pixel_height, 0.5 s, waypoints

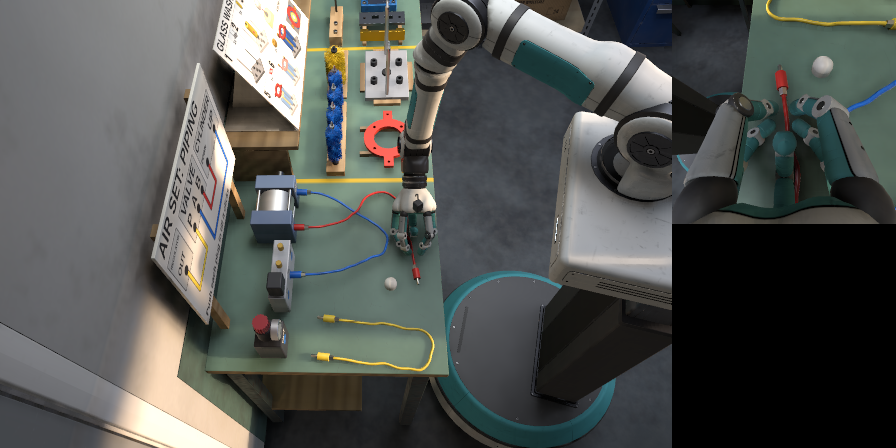R 124 1133 589, -2 64 -77, -57 62 54, 27, tips 0 -24 147, 23 -7 147, 11 15 147, 13 -17 93, -18 -6 147. Base. Camera 1150, -5 86 50, 100 6 0

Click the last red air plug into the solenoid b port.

R413250023500496500501t500500500i500500500m501501500r500500500l497499499 B500500500
